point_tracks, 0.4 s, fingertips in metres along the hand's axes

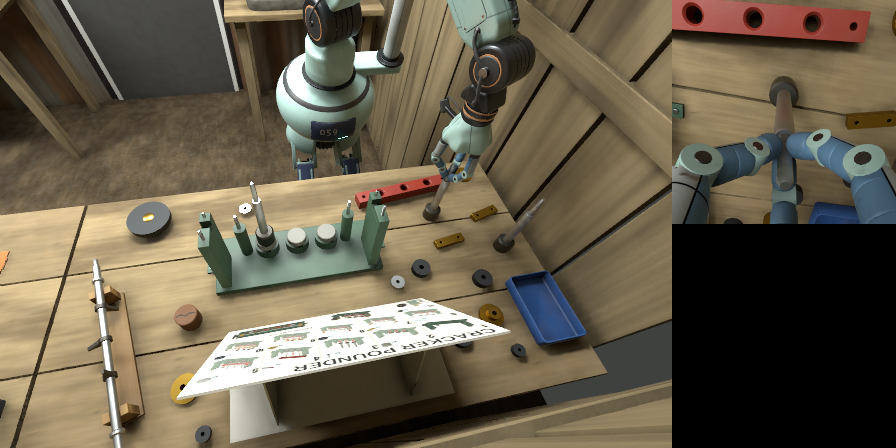R 257 -116 724, -4 56 83, 99 14 -5, 4, tips 0 -10 146, 9 5 146, -9 5 146. Base. Camera 685, 4 -57 -82
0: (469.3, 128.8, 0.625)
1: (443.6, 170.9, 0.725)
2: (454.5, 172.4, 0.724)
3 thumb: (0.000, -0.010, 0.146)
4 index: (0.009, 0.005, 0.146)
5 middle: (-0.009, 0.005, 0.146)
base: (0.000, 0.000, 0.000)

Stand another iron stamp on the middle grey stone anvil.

0: (463.6, 123.6, 0.617)
1: (439.4, 167.1, 0.717)
2: (448.4, 168.2, 0.716)
3 thumb: (0.000, 0.002, 0.139)
4 index: (-0.007, -0.004, 0.135)
5 middle: (0.008, -0.004, 0.135)
